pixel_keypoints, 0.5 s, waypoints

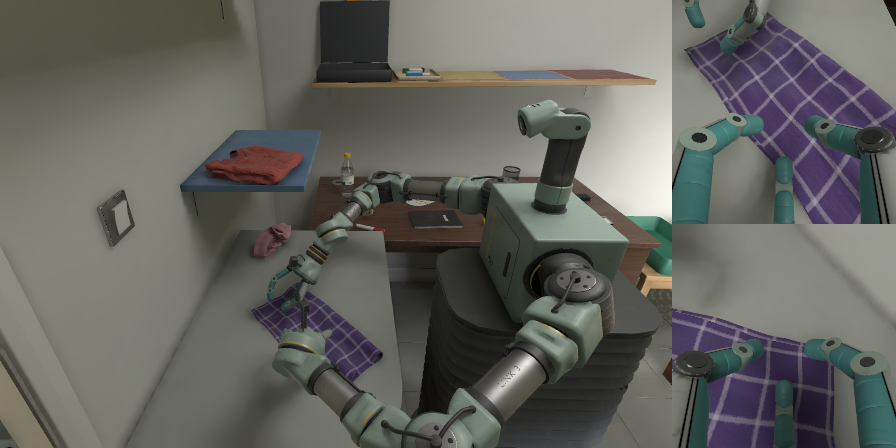R -152 218 1072, -59 80 -9, -50 -27 82, 45, tips 0 -30 147, 26 15 147, -27 16 147. L -68 291 936, 1 21 98, 87 -49 10, 45, tips 0 30 146, 26 -15 146, -27 -16 146. Base. Camera 1543, -2 -88 -48

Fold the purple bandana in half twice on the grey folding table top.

R477567506457628504447610511t500500500i500500500m500500500 L457685525483669512460686525t500500500i500500500m500500500 B500500500
